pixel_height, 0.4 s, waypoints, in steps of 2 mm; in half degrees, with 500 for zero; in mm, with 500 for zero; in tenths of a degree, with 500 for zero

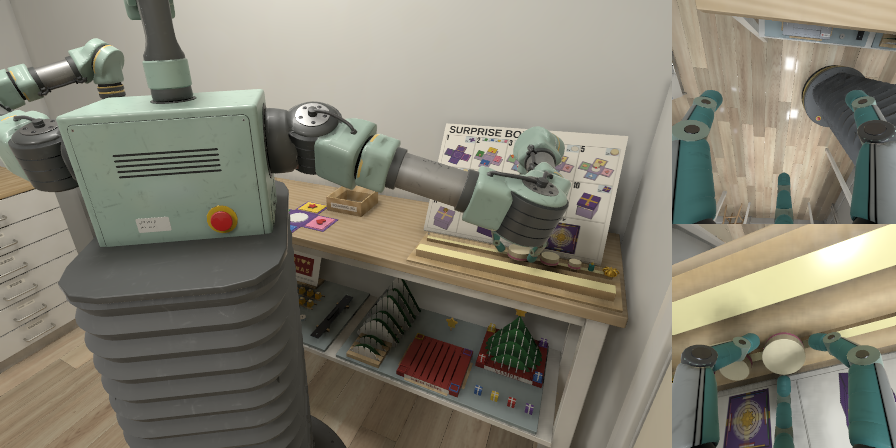R 410 486 819, 0 100 0, -23 0 97, 63, tips 0 -40 146, 34 20 146, -34 20 147. L -564 286 1044, 0 100 0, 100 0 9, 142, tips 0 82 147, 71 -41 147, -71 -41 147. Base. Camera 1342, -2 44 90, 100 4 0

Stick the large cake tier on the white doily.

R519249426500500500501t500500500i500500500m499500500 B500500500
